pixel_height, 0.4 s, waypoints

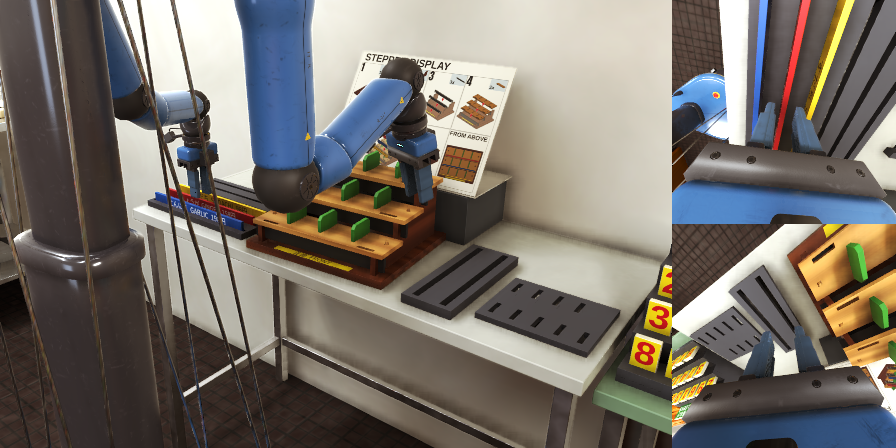R 160 425 1171, 20 97 12, -52 0 86, 31. L -347 575 1586, 0 100 0, 62 0 78, 27. Base. Camera 636, 0 39 92, 100 0 0

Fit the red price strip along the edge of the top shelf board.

R419190212500500500500 L201201030 B500500500
